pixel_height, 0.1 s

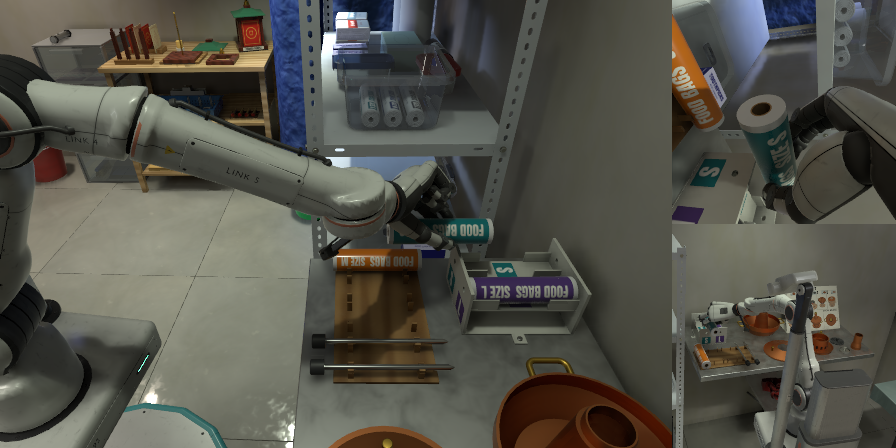R 194 493 653, 73 67 9, 1 -15 99, 41, tips 22 36 176, 34 98 178, 9 99 177, -14 60 80, -31 60 72. Base. Camera 653, -1 59 81, 100 1 0

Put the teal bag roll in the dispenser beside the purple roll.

R468229157492500499486t501517496i499491498m500492498r500500500l501500500 B500500500
